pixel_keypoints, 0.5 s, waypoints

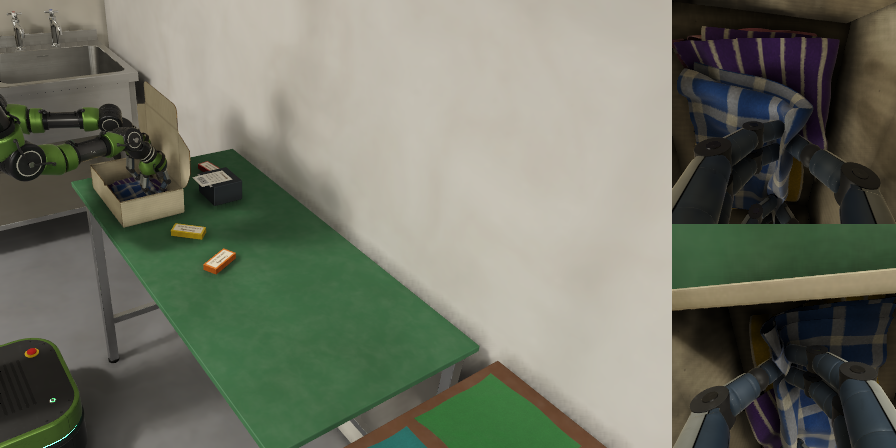R -596 -101 2021, -7 79 60, -81 31 -50, 0, tips 0 -8 145, 12 9 145, -12 7 147. L -662 -164 2090, 1 86 51, 81 -30 50, 0, tips 0 9 144, 12 -7 145, -12 -8 146. Base. Camera 1071, 9 -85 -52

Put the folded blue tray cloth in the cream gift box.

R316408499328450503314456497t500484501i500513502m500516499 L301379499315424503301431497t500515501i500484501m500485500
